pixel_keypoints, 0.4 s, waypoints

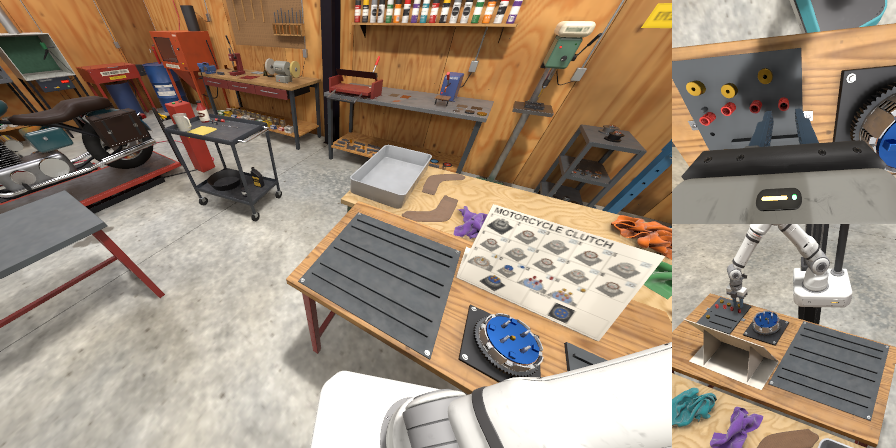R 644 429 521, 0 74 68, -84 -36 39, 31. Base. Camera 1584, 0 -74 -68

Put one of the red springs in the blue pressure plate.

R805763558774790550747767548 B500500500
